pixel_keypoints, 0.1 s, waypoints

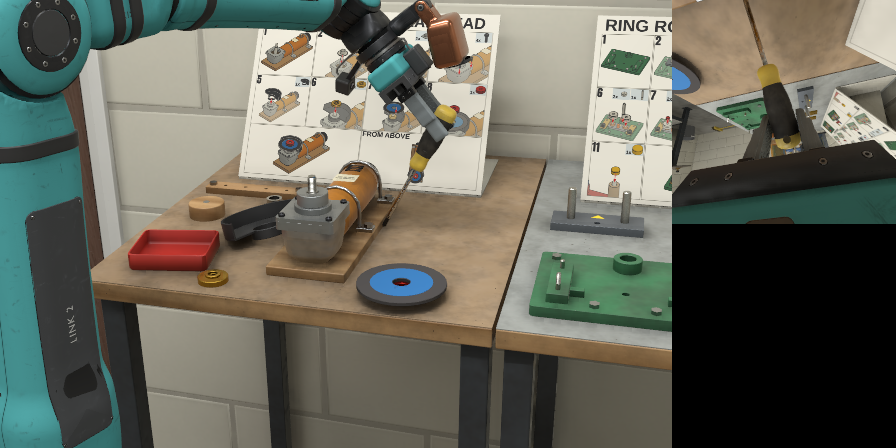R 149 -137 1317, 62 77 11, 30 -37 88, 33. Camera 532, -3 -93 -38

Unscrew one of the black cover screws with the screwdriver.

R549221492577345505585332502
